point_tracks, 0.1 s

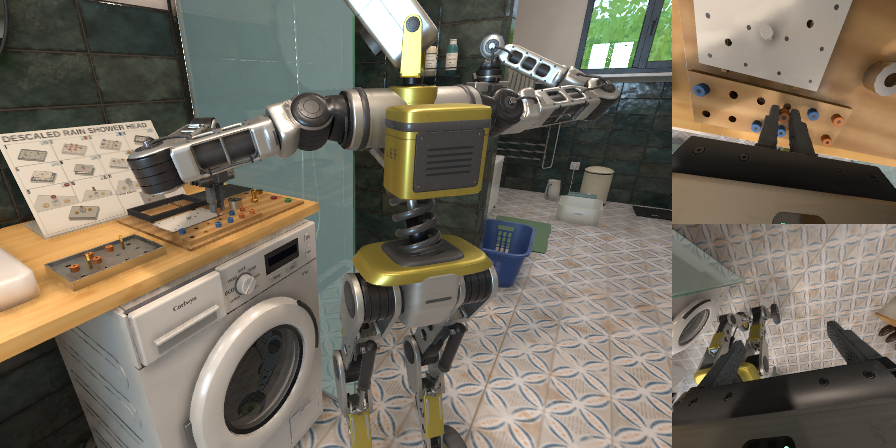R 431 -289 1040, 2 93 37, 97 -11 23, 110. L -330 -47 979, 2 93 37, 56 -32 76, 14. Base. Camera 1257, -2 -93 -37
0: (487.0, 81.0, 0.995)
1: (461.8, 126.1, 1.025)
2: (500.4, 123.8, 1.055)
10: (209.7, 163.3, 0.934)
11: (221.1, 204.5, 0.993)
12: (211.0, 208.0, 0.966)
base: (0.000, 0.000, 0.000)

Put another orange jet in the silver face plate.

0: (487.0, 81.0, 0.995)
1: (461.8, 126.0, 1.025)
2: (500.4, 123.8, 1.054)
10: (196.9, 154.9, 0.904)
11: (207.4, 198.5, 0.956)
12: (201.0, 200.5, 0.941)
